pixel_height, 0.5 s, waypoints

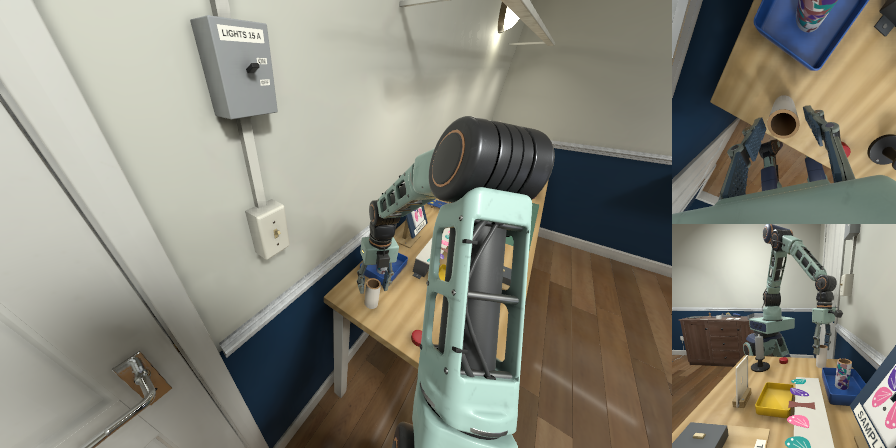R 123 594 527, -1 100 0, 99 1 14, 68. Base. Camera 686, 0 56 83, 100 0 0

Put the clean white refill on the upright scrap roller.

R373285092500500500474 B500500500
